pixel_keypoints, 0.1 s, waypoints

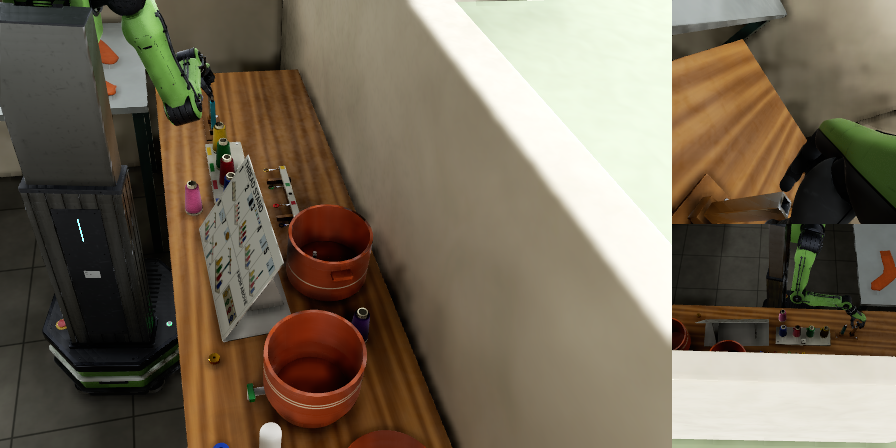R -446 -469 2157, 32 61 73, -26 -68 68, 18, tips 15 24 124, 15 70 125, 6 43 74, -10 40 66. Camera 1316, 9 -72 -69

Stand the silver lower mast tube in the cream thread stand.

R357263502375307503373300500t500506500i500492500m500500500r500500500
